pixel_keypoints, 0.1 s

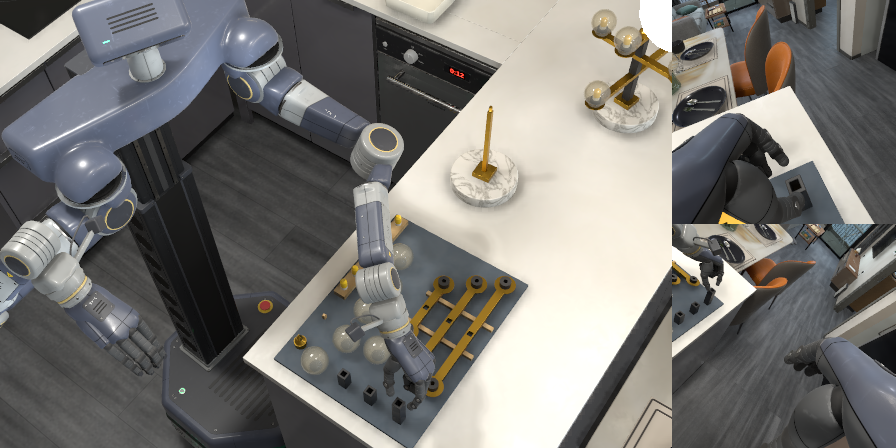R -339 194 1412, 8 59 80, 85 38 -37, 96, tips 15 -12 123, 21 106 124, 4 106 125, -13 107 122, -28 104 102. L 125 331 1625, -16 80 58, -79 -46 42, 18, tips 15 -23 124, 15 -70 125, 6 -44 74, -10 -40 66, -21 -39 60. Base. Camera 1614, -8 -59 -80

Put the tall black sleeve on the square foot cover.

R276616500 L575693503553751504572769502t500500500i500500500m500500500r500500500l500500500 B500500500
